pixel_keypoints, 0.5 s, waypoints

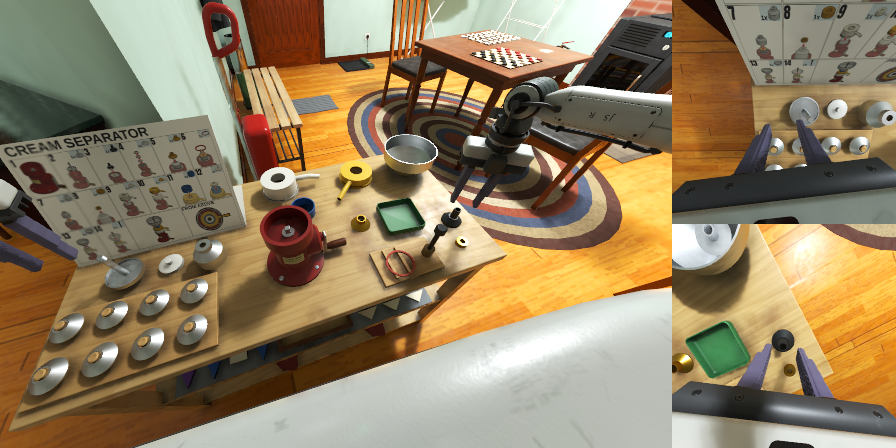R 351 -67 609, 0 62 79, 95 26 -20, 46. L -567 68 446, 0 62 78, 89 -35 28, 47. Base. Head -15 52. Camera 519, 0 -62 -78

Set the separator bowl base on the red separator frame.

R651407500615458500640466501 L190479552271527540233545542
